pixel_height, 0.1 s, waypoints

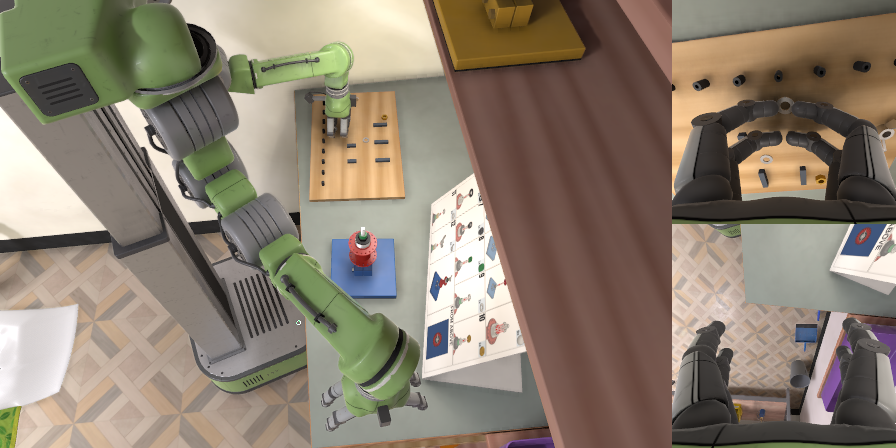R 20 800 166, 0 100 0, 98 0 20, 126, tips 18 -74 147, 18 74 147, -18 74 147, -18 -74 147. L -40 1043 975, 0 100 0, 13 0 99, 12, tips 18 15 130, 18 -13 131, -18 -9 129, -18 10 129. Base. Camera 1062, -4 85 53, 100 5 0

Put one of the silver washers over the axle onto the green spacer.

R373402263500500500500 L346133089500500501488t500497499i500505498m500501500r500498500 B500500500
